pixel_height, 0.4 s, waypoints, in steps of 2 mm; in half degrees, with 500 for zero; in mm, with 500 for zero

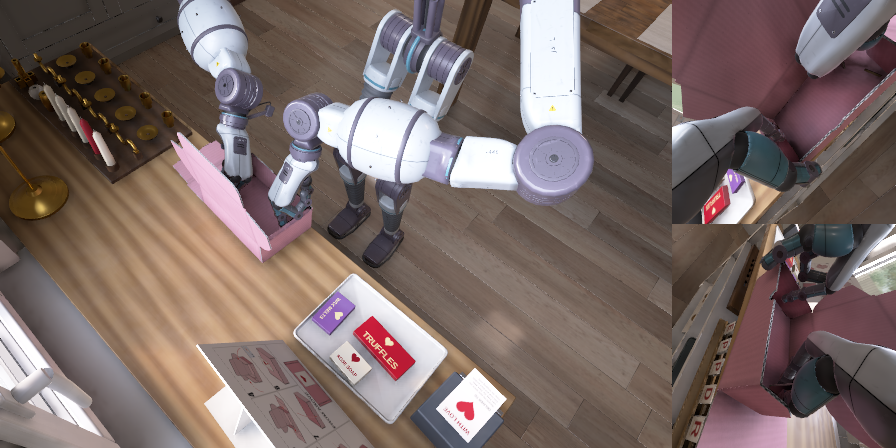R -226 935 700, -48 86 -17, 34 1 -94, 0, tips 18 46 152, 28 62 154, 6 66 153. L -16 893 615, 41 91 -3, 72 -31 62, 31, tips 66 -29 149, 31 -122 156, 9 -39 82. Camera 1720, 5 83 55, 100 -6 0

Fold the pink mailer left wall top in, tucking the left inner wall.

R222194380504501500500t506522492i501486494m500495498 L307215412499495499499t500500500i496498499m500500501
